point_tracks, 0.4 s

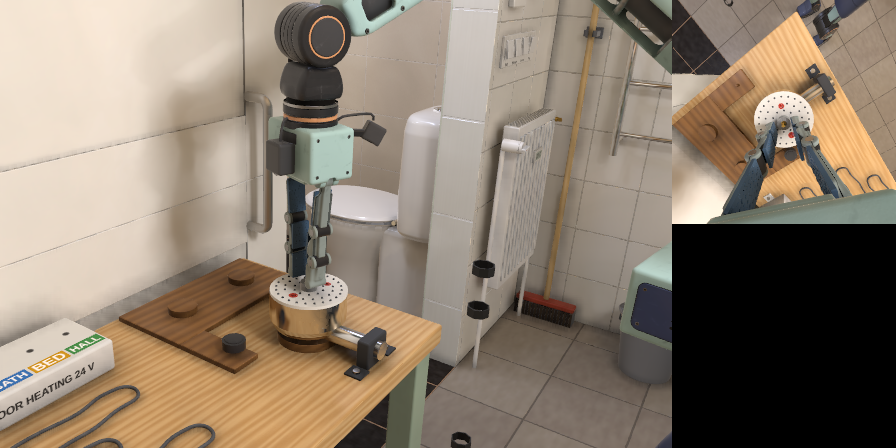R -36 52 822, -4 93 37, 58 32 -75, 26. Camera 454, 4 -93 -36
0: (308.1, 172.6, 0.778)
1: (296.3, 257.6, 0.839)
2: (316.2, 270.8, 0.805)

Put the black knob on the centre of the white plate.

0: (249.5, 177.0, 0.740)
1: (228.1, 266.4, 0.798)
2: (273.7, 279.4, 0.770)
